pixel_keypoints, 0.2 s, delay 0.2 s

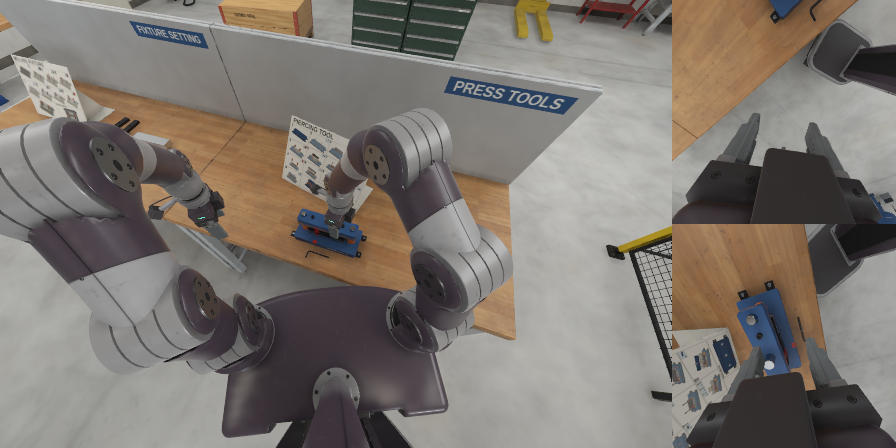R 10 8 746, 0 49 87, -44 78 -44, 60. L -332 0 641, 0 50 87, 37 81 -46, 66. Base. Camera 867, 0 -50 -86

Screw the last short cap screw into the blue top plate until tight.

R501471489506488491496517489 L361461501386517501382481501 B500500500
